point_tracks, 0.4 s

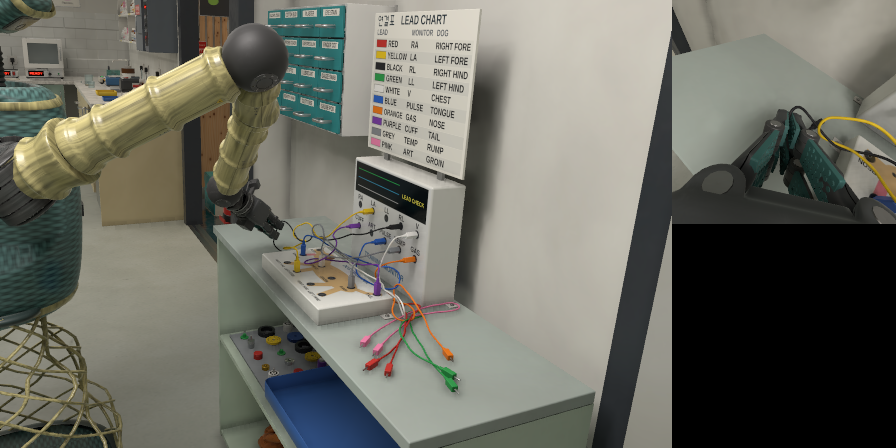R -168 13 1657, 44 42 79, 80 20 -56, 3. Base. Camera 1328, 4 -96 -29
0: (249.0, 208.4, 1.563)
1: (270.4, 226.9, 1.664)
2: (276.6, 228.7, 1.651)
base: (0.000, 0.000, 0.000)

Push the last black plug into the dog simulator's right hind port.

0: (248.3, 208.9, 1.562)
1: (269.8, 227.7, 1.663)
2: (275.6, 229.3, 1.651)
